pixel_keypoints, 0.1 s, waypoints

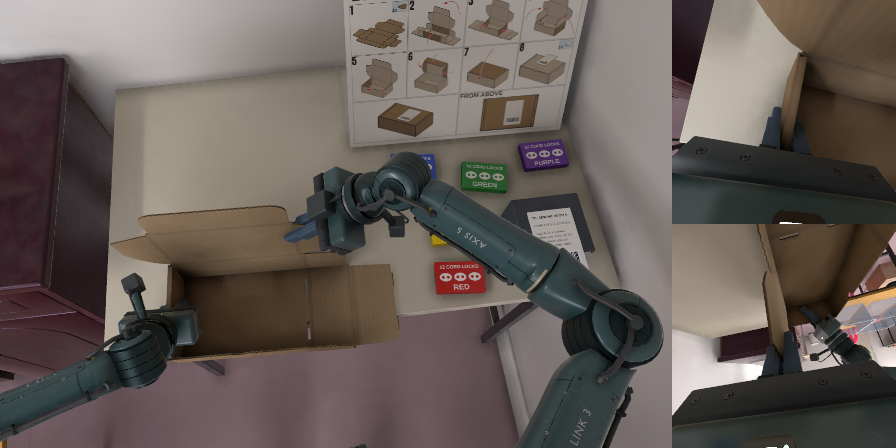R -64 13 812, -71 32 63, 10 93 -37, 3. L -272 142 920, -4 -18 98, 100 -8 3, 10. Base. Camera 1709, -1 -38 -92

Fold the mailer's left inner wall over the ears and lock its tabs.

R512472508456507505457523507 L328664522353625519338627519 B500500500
